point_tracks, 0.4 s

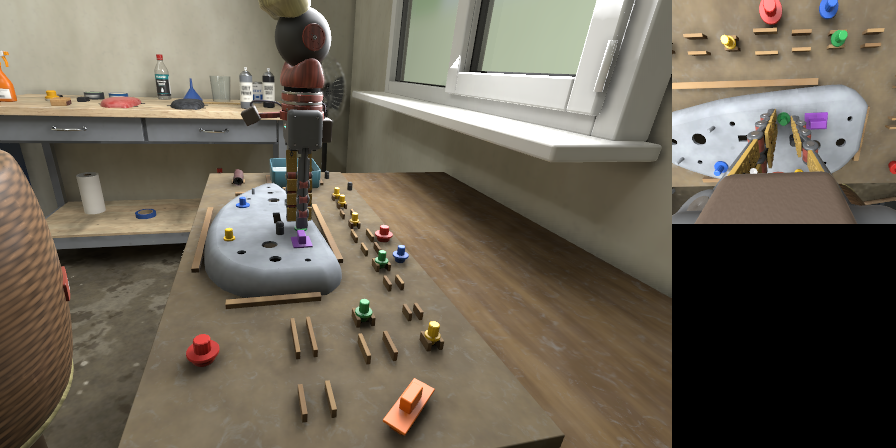R -62 -18 654, -5 92 39, 23 39 -89, 23. Base. Camera 326, 5 -92 -39
0: (300.5, 144.4, 0.607)
1: (297.9, 208.3, 0.673)
2: (301.3, 217.3, 0.635)
base: (0.000, 0.000, 0.000)

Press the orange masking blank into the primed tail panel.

0: (311.1, 140.5, 0.552)
1: (306.1, 210.5, 0.618)
2: (313.4, 220.4, 0.580)
